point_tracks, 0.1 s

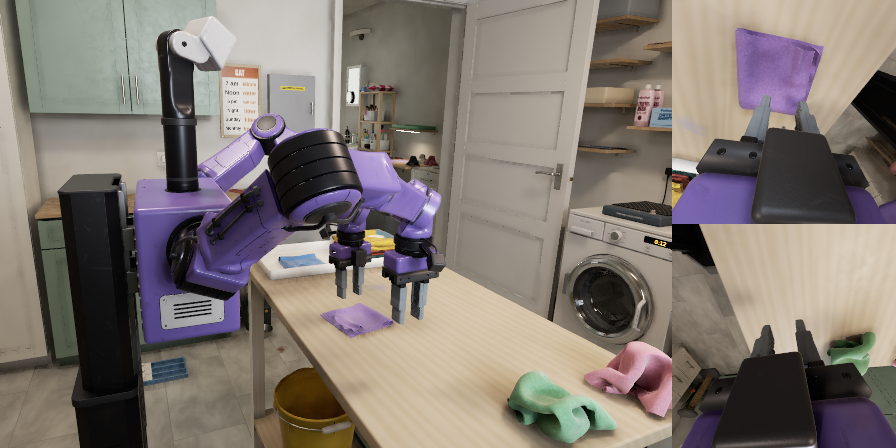R 135 169 870, -3 97 25, 88 -9 46, 33. L 34 165 1139, -1 97 22, -83 11 -54, 38. Base. Camera 1357, 2 -97 -24
0: (411.0, 251.8, 0.840)
1: (395.1, 315.0, 0.858)
2: (418.0, 309.9, 0.882)
10: (349.5, 243.0, 1.113)
11: (339.0, 292.1, 1.124)
12: (358.0, 287.6, 1.155)
base: (0.000, 0.000, 0.000)

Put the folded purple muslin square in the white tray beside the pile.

0: (441.3, 252.3, 0.805)
1: (424.8, 318.1, 0.823)
2: (446.8, 313.2, 0.845)
10: (356.9, 244.4, 1.120)
11: (346.1, 293.1, 1.132)
12: (364.8, 288.6, 1.163)
